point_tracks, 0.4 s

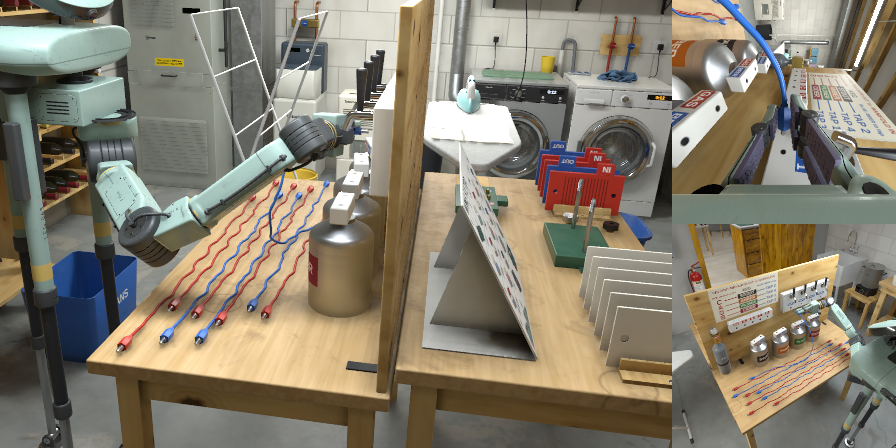R 28 -204 1423, 36 -20 91, 5 -97 -23, 15. Base. Camera 1458, 3 -93 -36
0: (327.3, 133.5, 1.314)
1: (347.2, 137.7, 1.427)
2: (348.0, 121.6, 1.419)
base: (0.000, 0.000, 0.000)

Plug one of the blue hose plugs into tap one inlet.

0: (341.3, 135.5, 1.310)
1: (361.0, 135.8, 1.421)
2: (361.5, 126.4, 1.416)
